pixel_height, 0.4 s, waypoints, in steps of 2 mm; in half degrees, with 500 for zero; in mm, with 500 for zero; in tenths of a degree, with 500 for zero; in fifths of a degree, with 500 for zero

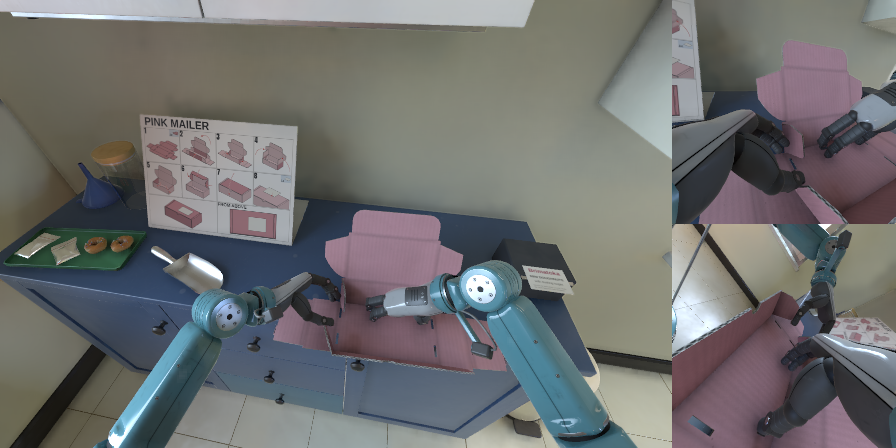R 126 545 285, 0 98 22, -99 -3 17, 82, tips 11 -3 124, 22 93 125, 4 94 125. L -11 528 297, 73 67 -15, -20 1 -98, 43, tips 17 -21 124, 21 -79 126, 4 -79 125. Base. Head 10 44. Camera 1362, 0 69 72, 100 0 0

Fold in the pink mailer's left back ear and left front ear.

R395317408500500500496t504504501i499500500m500500500 L330308417499500500531t499516500i500482499m500493500 B500500500
